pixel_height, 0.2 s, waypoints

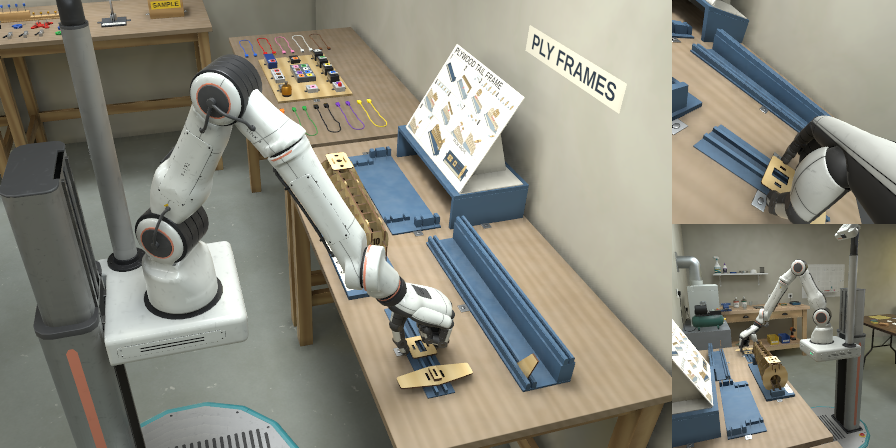R 182 1023 1040, 2 100 0, 96 -2 27, 30, tips 21 30 176, 21 103 177, 9 61 100, -14 57 89, -30 56 81. Base. Camera 1051, 0 56 83, 100 0 0

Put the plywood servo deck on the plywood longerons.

R420334049500500500485t501510499i501490499m500500497r500500496l501501497 B500500500
